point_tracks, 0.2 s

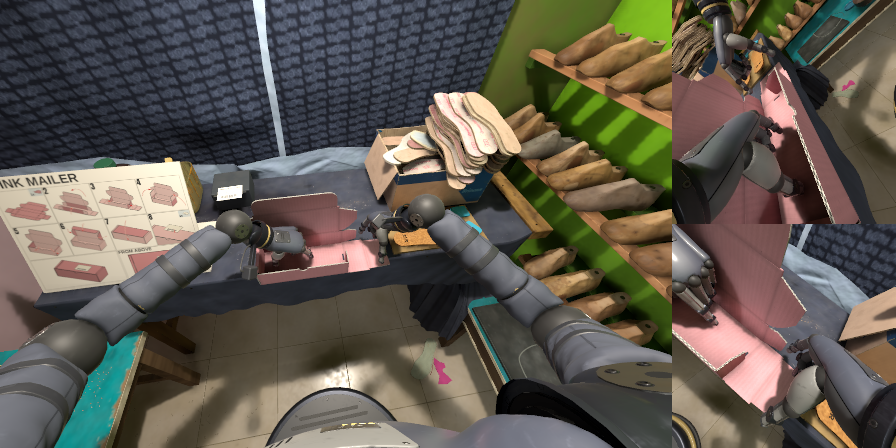R 99 57 711, -18 76 63, -40 -64 66, 71, tips 15 -12 123, 15 106 124, 6 43 75, -10 40 67, -21 39 60. L -119 101 713, -3 53 85, -97 19 -15, 58, tips 13 3 124, 14 -96 126, 6 -44 73, -10 -41 65, -21 -40 58. Base. Head -10 50. Camera 1376, 0 -65 -76
0: (382.4, 209.5, 0.636)
1: (378.1, 254.8, 0.681)
2: (362.2, 232.5, 0.741)
3: (0.015, -0.012, 0.123)
4: (0.015, 0.106, 0.124)
5: (0.006, 0.043, 0.075)
6: (-0.010, 0.040, 0.067)
7: (-0.021, 0.039, 0.060)
10: (287.6, 238.7, 0.611)
11: (279.3, 261.6, 0.707)
12: (306.6, 255.9, 0.719)
13: (0.013, 0.003, 0.124)
14: (0.014, -0.096, 0.126)
15: (0.006, -0.044, 0.073)
16: (-0.010, -0.041, 0.065)
17: (-0.021, -0.040, 0.058)
base: (0.000, 0.000, 0.000)
head: (-0.176, 0.872)

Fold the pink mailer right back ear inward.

0: (380.3, 206.4, 0.658)
1: (371.3, 250.4, 0.700)
2: (357.7, 228.1, 0.760)
3: (0.016, -0.011, 0.124)
10: (287.5, 241.6, 0.620)
11: (278.9, 264.3, 0.715)
12: (306.3, 258.6, 0.728)
13: (0.015, 0.004, 0.124)
14: (0.014, -0.097, 0.125)
